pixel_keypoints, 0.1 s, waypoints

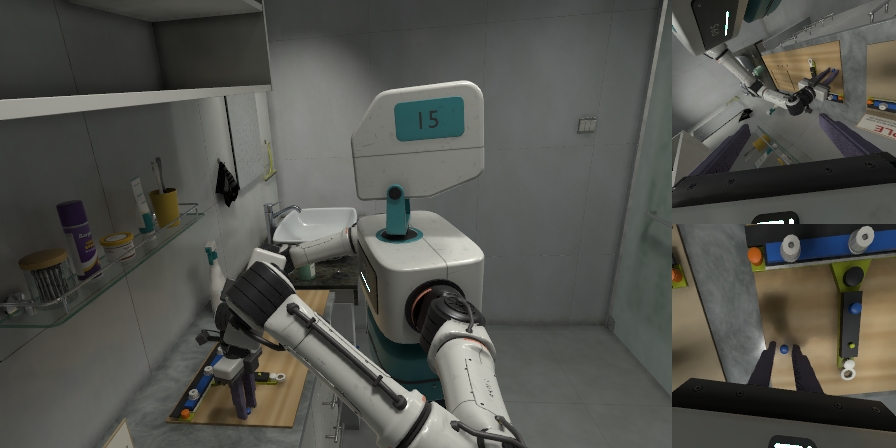R -219 451 1003, 6 94 33, 37 -33 87, 30. L -146 130 698, -24 19 95, -27 93 -26, 128. Base. Camera 765, -7 -94 -33

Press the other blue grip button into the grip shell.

R404712501405783500416761500 L418609500400677500428551500 B500500500
